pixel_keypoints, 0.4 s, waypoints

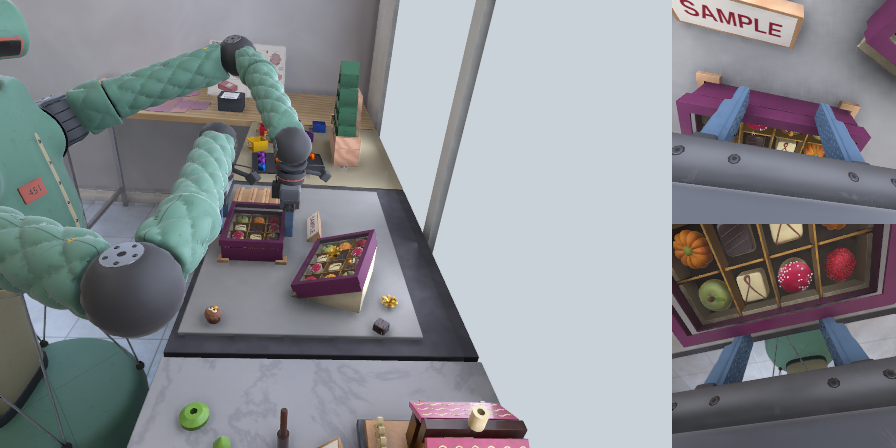R -287 -8 1043, -10 86 50, 5 51 -86, 70. L -119 -1 1058, -9 86 51, 5 51 -86, 70. Base. Camera 1428, 9 -86 -50

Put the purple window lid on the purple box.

R385434505390486502383510508 L453439504451515507453491501 B500500500
